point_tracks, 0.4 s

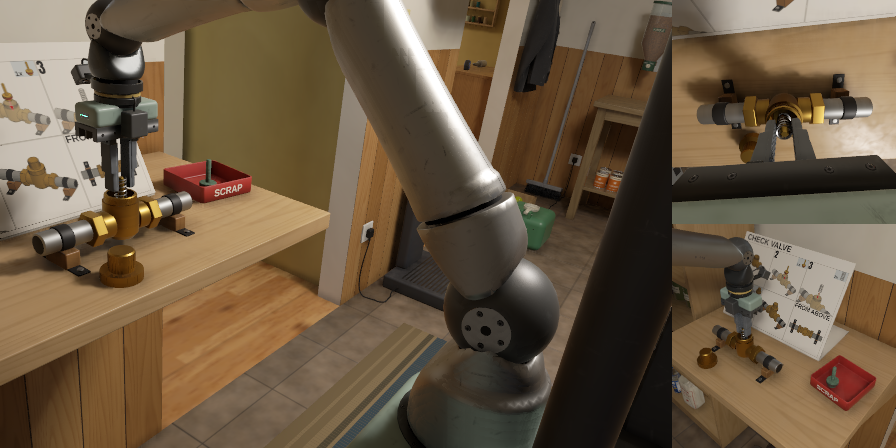R -329 -66 865, -12 92 38, 51 -27 81, 19. Camera 1297, 12 -92 -38
0: (116.8, 100.7, 0.819)
1: (108.3, 182.2, 0.850)
2: (129.2, 176.8, 0.881)

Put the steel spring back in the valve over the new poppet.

0: (117.0, 104.8, 0.822)
1: (109.8, 185.6, 0.854)
2: (128.0, 180.8, 0.882)
